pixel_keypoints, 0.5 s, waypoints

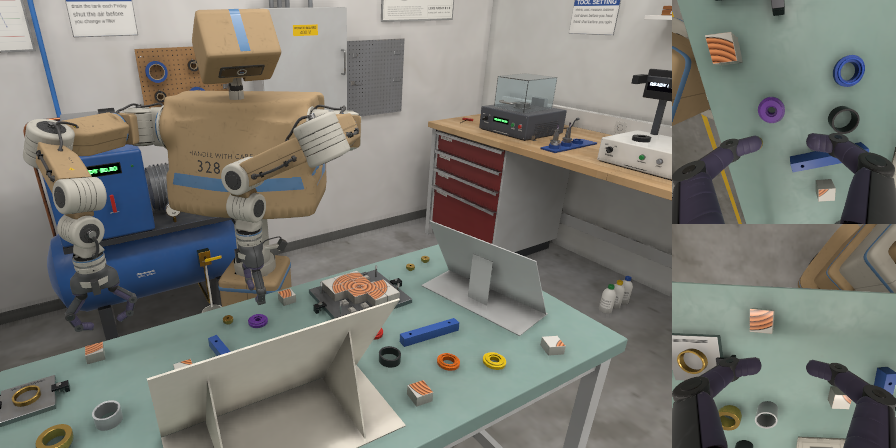R -510 225 1050, 2 91 41, 87 -22 44, 46, tips 0 -32 130, 0 31 130. L -196 175 1146, 1 91 41, 43 37 -83, 46, tips 0 31 130, 0 -31 131. Base. Camera 728, -1 -91 -41

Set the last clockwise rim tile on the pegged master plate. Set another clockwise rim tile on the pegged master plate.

R261579500255655499290641502t500500500i500500500 L417539501425615501417596501t500500500i500500500 B511481462
